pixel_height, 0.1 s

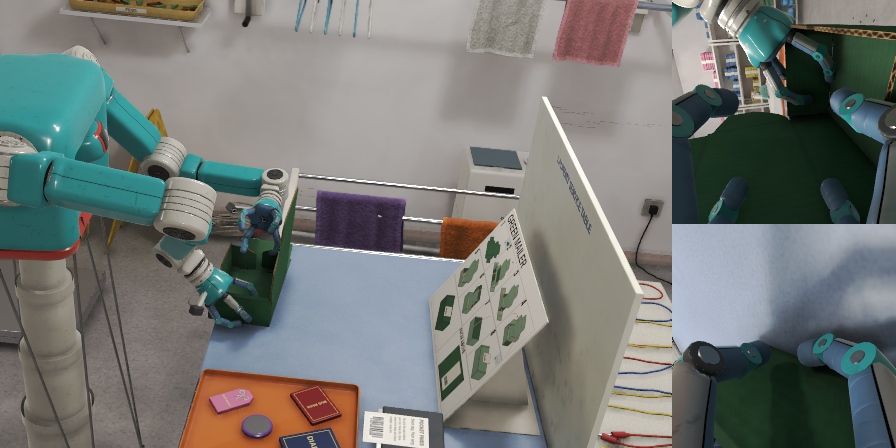R -107 1063 1459, 69 72 -2, -35 36 87, 37, tips 0 -21 123, 21 0 123, 0 29 123, -34 0 124. L -96 982 1644, -12 17 -98, -66 72 21, 79, tips 0 47 123, 46 0 123, 0 -45 123, -47 0 123. Base. Camera 1087, 4 49 87, 100 -9 0

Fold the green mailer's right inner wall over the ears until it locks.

R245315022496504495502t500499500i501500500m500501500r500500500 L256243092499500502510t500510499i500500501m500500501r496500500 B500500500
